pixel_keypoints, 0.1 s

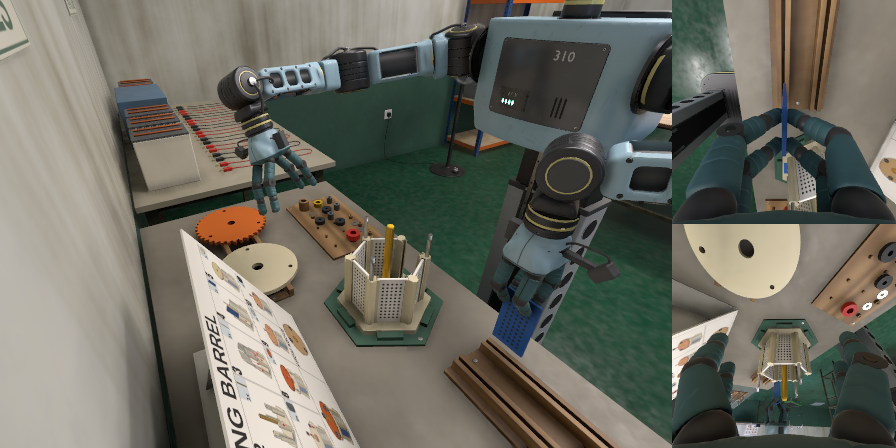R -100 -64 715, 37 88 31, 50 -47 73, 112, tips 19 -66 131, 19 66 131, -19 66 131, -19 -66 131. L 282 117 524, 1 84 54, -86 28 -42, 0, tips 18 8 130, 19 -7 130, -19 -7 131, -19 7 130. Base. Camera 538, -1 -84 -54

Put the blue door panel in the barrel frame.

R427373500t500500500i500500500m500499500r500500500 L702446460673557466681551466t500474483i500538468m500539467r500461468
